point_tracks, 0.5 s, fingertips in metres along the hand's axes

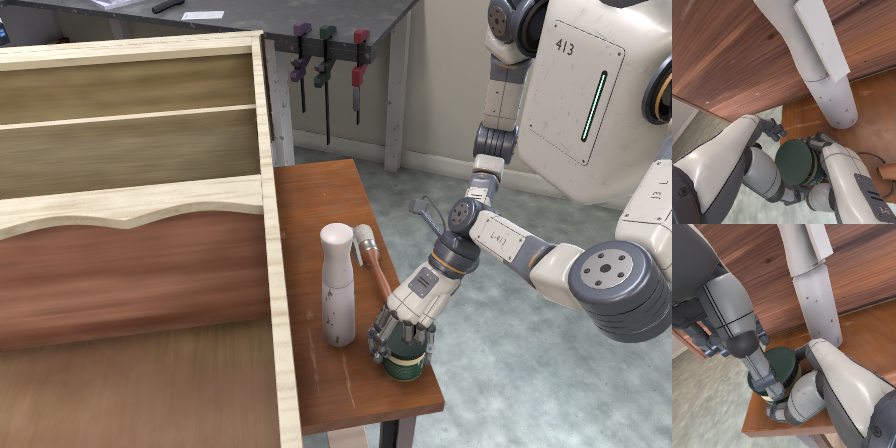R 115 226 895, -8 93 -36, -100 -6 7, 63, tips 14 9 124, 23 90 128, 6 84 126, -10 43 56, -22 42 51. L 115 178 857, 3 77 64, 82 -38 43, 81, tips 15 1 124, 24 -95 126, 6 -95 125, -10 -40 66, -22 -39 59. Camera 772, -2 -77 -63
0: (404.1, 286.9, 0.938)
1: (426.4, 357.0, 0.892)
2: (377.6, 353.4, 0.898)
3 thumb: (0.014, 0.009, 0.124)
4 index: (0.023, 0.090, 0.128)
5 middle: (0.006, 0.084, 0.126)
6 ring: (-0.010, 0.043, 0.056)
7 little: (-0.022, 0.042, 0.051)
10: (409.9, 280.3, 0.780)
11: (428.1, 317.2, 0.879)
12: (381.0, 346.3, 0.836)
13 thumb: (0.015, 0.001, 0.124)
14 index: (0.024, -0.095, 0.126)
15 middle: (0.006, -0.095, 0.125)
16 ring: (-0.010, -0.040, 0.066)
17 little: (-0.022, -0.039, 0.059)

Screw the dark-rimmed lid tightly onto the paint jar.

0: (404.2, 286.8, 0.937)
1: (422.1, 356.6, 0.892)
2: (381.9, 353.6, 0.897)
3 thumb: (0.018, 0.055, 0.112)
4 index: (0.022, 0.081, 0.128)
5 middle: (0.006, 0.059, 0.120)
7 little: (-0.022, 0.042, 0.050)
10: (410.6, 286.3, 0.787)
11: (416.7, 315.5, 0.898)
12: (393.7, 359.5, 0.830)
13 thumb: (0.015, 0.002, 0.124)
17 little: (-0.021, -0.039, 0.059)
